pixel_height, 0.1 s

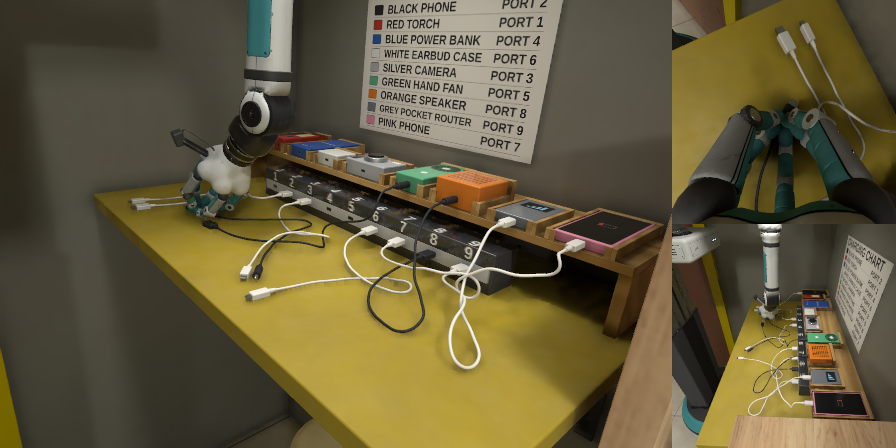R -246 284 855, -55 77 33, 69 19 70, 9, tips 0 -14 147, 8 -3 145, 9 10 146, -3 9 144, -8 -5 144. Base. Camera 300, 2 34 94, 100 -5 0

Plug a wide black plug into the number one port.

R200202023500500500491t500507496i495502497m494493495r501494497l503504497
